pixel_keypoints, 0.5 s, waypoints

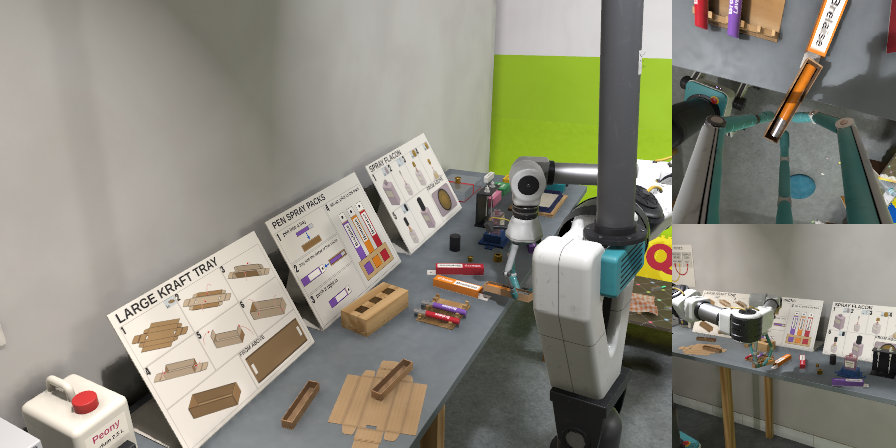R 460 168 1519, 6 92 38, 74 -30 60, 28, tips 0 -23 199, 16 10 199, -16 10 199. Base. Camera 1621, -5 -92 -39

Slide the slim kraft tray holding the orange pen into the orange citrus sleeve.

R683551512674618518682611511t500504499i499497500m501496500 B500500500
